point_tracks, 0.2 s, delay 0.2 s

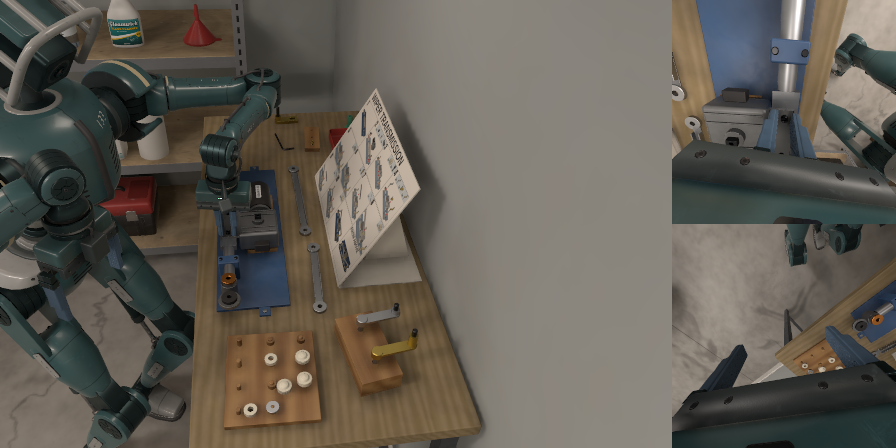R -384 97 899, -5 76 64, 36 -59 72, 110. L -242 12 1284, -4 76 65, -100 -3 -2, 18. Base. Camera 928, 4 -76 -65
0: (71.1, 226.6, 0.822)
1: (60.8, 313.7, 0.852)
2: (116.6, 258.4, 0.946)
10: (222.1, 185.2, 1.206)
11: (218.4, 227.9, 1.283)
12: (235.3, 228.4, 1.284)
base: (0.000, 0.000, 0.000)

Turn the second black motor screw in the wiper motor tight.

0: (71.1, 226.5, 0.822)
1: (60.8, 313.7, 0.852)
2: (116.6, 258.4, 0.946)
10: (221.9, 184.7, 1.207)
11: (218.5, 230.3, 1.277)
12: (234.6, 225.5, 1.292)
